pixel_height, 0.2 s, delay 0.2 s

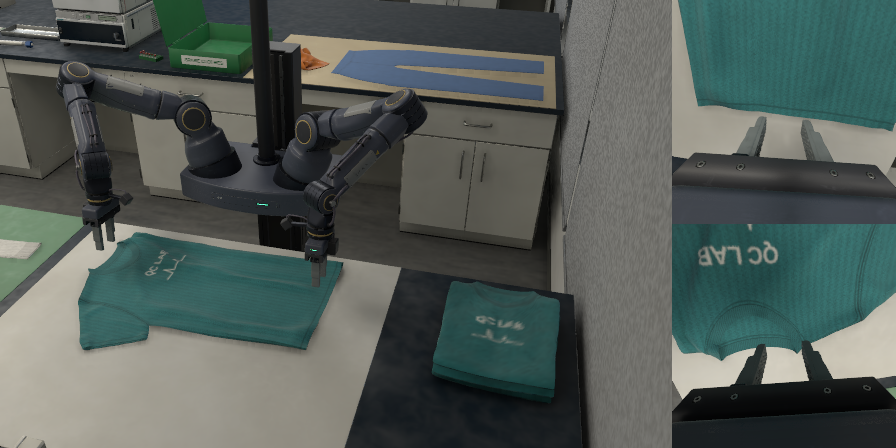R -634 1034 1555, -3 99 -11, -25 -12 -96, 45. L -39 1034 1395, -3 99 -11, 26 11 96, 45. Base. Camera 1128, 0 53 85, 100 0 0

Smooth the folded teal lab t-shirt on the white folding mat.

R092259077511500497500 L310297077510500496500 B500500500
